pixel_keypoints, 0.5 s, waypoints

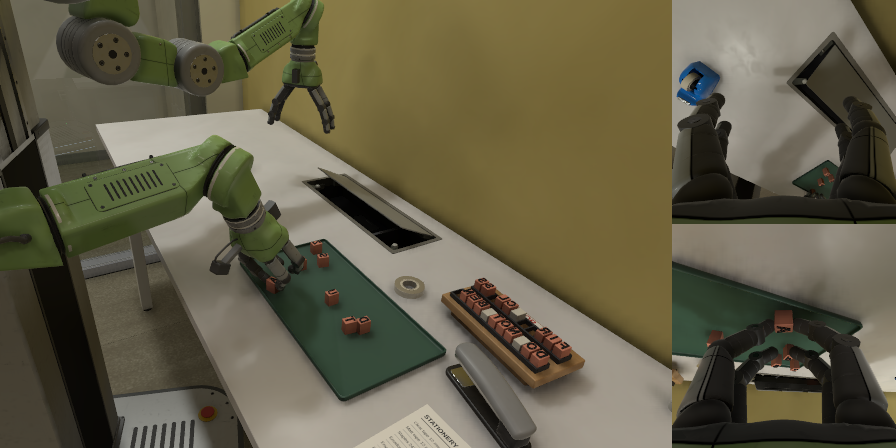R -100 84 813, 21 61 76, -81 -33 49, 17, tips 18 -16 147, 18 17 147, -18 14 146, -18 -15 145. L -87 -255 1170, -6 88 48, 95 20 -24, 126, tips 18 74 147, 18 -74 147, -18 -74 147, -18 74 147. Base. Camera 504, 6 -88 -48

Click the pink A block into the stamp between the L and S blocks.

R418495490447562496437556486t500508497i500490496m500493498r500507498 L466273500
